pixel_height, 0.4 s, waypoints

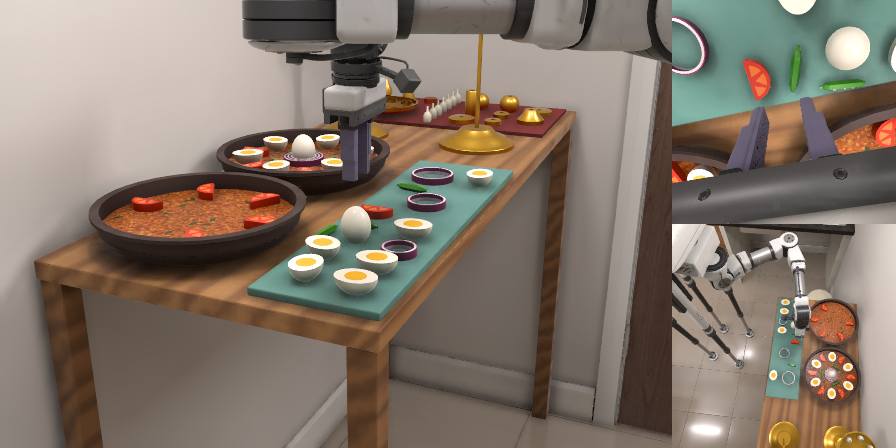R 23 320 1095, -1 100 0, -42 -1 -91, 31. Base. Camera 411, -1 35 94, 100 2 0

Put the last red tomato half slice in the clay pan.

R374172079500500500500
